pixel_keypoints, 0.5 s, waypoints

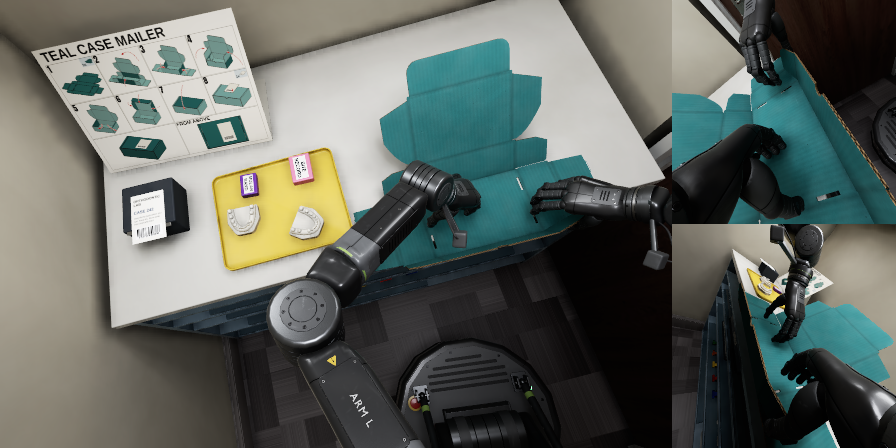R 447 -14 805, -9 24 97, -90 -43 2, 66, tips 15 5 125, 21 86 126, 4 87 126, -12 87 121, -28 89 109. L 245 -17 851, -3 37 93, -92 35 -17, 71, tips 15 -4 124, 21 -90 125, 4 -89 125, -13 -90 122, -28 -92 108. Base. Camera 1704, -10 -32 -94

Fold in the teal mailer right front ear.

R721448498702488498666462499t500501499i500500500m500500500r500500500l500499500 L629454514590502509628480513t500500500i500496500m500499502r500499500l500501500 B500500500
